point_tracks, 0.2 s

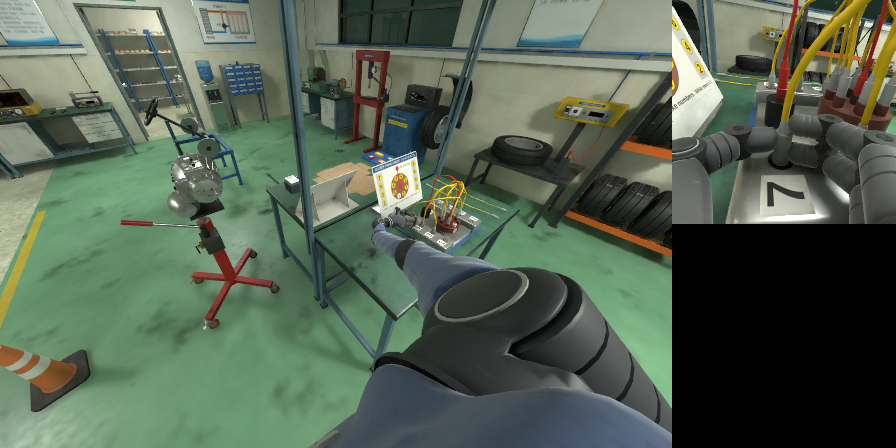R 464 -55 1359, 86 -23 45, 50 50 -71, 7, tips 0 -16 157, 15 13 159, -15 14 160. Base. Head -40 39. Camera 1732, 0 -77 -64
0: (396.9, 218.3, 1.305)
1: (409.9, 212.9, 1.368)
2: (413.2, 215.1, 1.349)
3: (0.000, -0.016, 0.157)
4: (0.015, 0.013, 0.159)
5: (-0.015, 0.014, 0.160)
base: (0.000, 0.000, 0.000)
head: (-0.698, 0.689)

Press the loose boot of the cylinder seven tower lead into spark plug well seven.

0: (396.9, 218.2, 1.305)
1: (410.4, 213.2, 1.366)
2: (412.8, 214.8, 1.352)
3: (0.000, -0.001, 0.148)
4: (0.015, 0.001, 0.152)
5: (-0.015, 0.000, 0.153)
head: (-0.696, 0.690)
